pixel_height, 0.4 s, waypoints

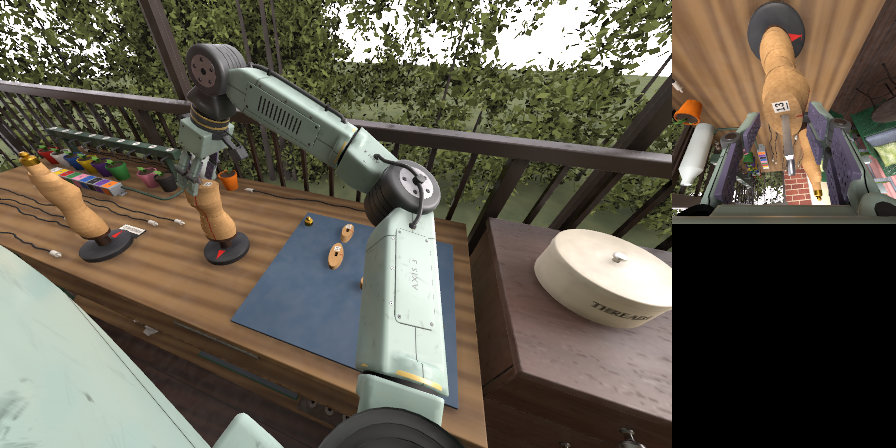R -313 272 472, -50 86 8, -31 -9 -95, 55. Base. Camera 506, 0 66 75, 100 0 0

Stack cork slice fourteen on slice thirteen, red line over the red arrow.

R208178238500500500500 B500500500
